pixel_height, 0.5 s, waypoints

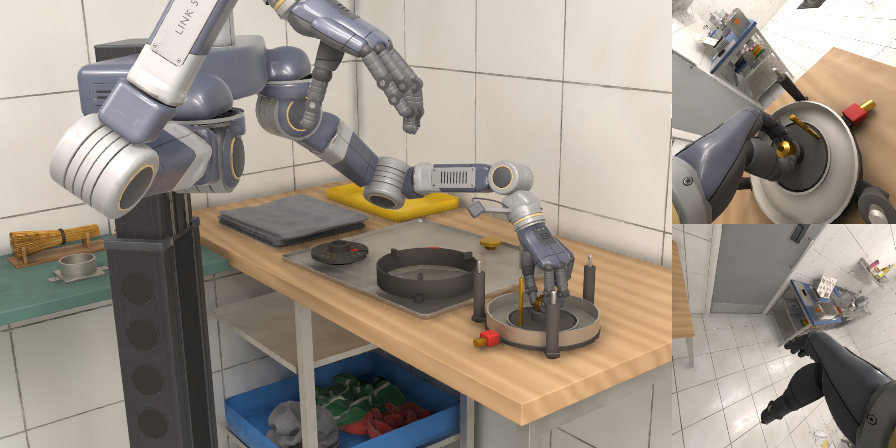R 20 157 937, 0 100 0, 97 0 -24, 96, tips 15 -12 123, 21 106 124, 4 106 125, -13 107 122, -28 104 102. L 351 592 1460, -1 100 1, -46 -1 89, 19, tips 16 -30 124, 24 -64 125, 5 -65 124, -10 -40 62, -21 -39 56. Base. Camera 647, -1 28 96, 100 4 0

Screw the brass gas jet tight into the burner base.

R359119490 L541300056498602499486t499480493i499509497m501510497r500499496l500499497
